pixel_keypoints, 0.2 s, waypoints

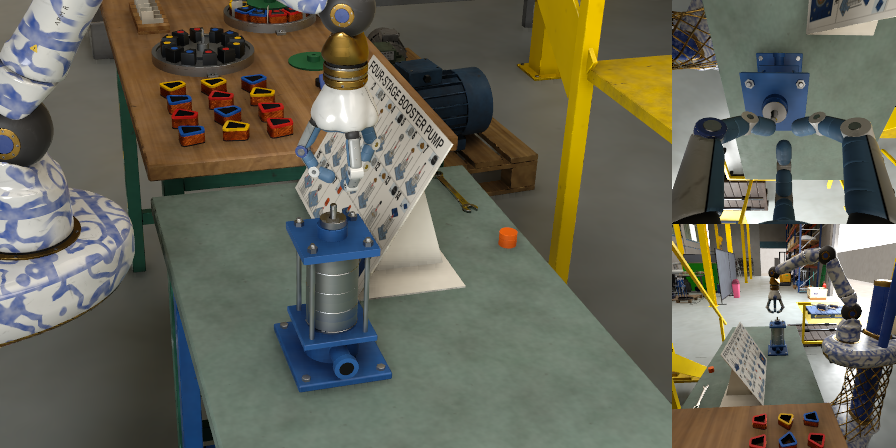R 10 -58 1546, -2 88 48, 97 13 -21, 21, tips 0 -19 133, 16 9 133, -16 9 133. Base. Camera 958, 2 -88 -47

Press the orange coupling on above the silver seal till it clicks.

R538296515513410515555419513t500489500i509506499m491505499 B500500500
